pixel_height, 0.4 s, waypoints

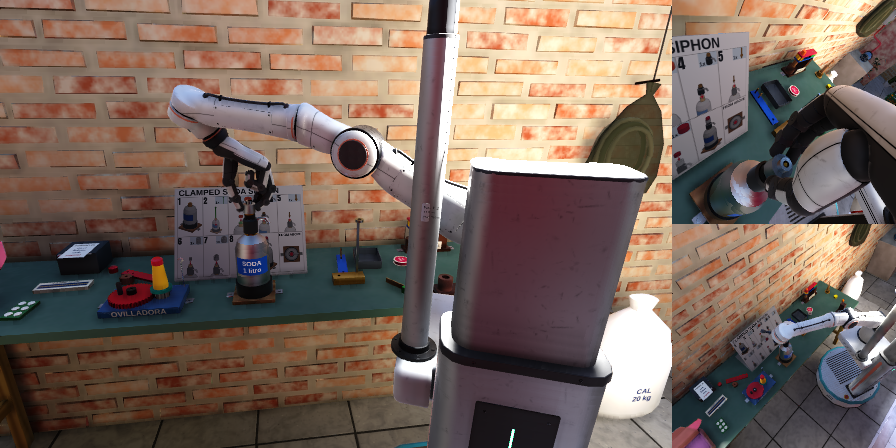R -237 305 1019, -1 100 0, 86 1 52, 24, tips 21 43 176, 34 87 178, 8 88 177, -15 61 79, -31 60 72. Base. Camera 586, 0 33 94, 100 -1 0

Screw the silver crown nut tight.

R248202282499497499499t499499500i501501500m500501500r500500500l501500500 B500500500
